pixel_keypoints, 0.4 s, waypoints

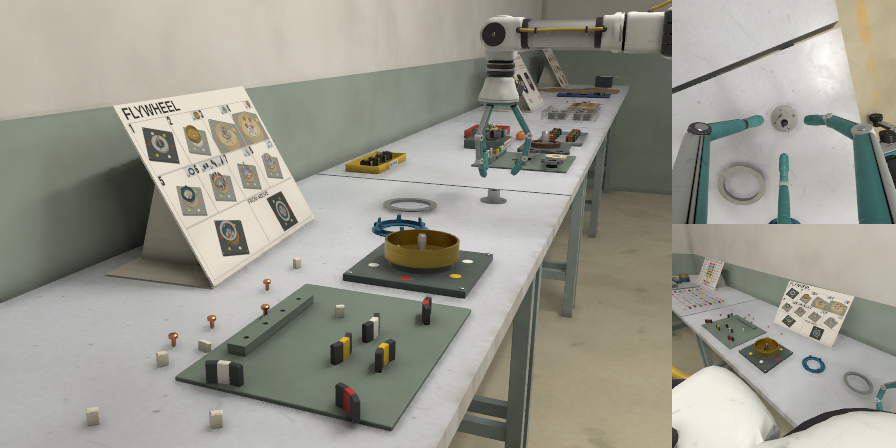R 353 -122 1542, 0 97 26, 27 25 -93, 70, tips 0 -41 199, 36 21 199, -36 21 199. Base. Camera 356, 0 -96 -26

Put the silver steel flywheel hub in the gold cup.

R659358508649432503665442512t500505501i495498500m504498501 B500500500
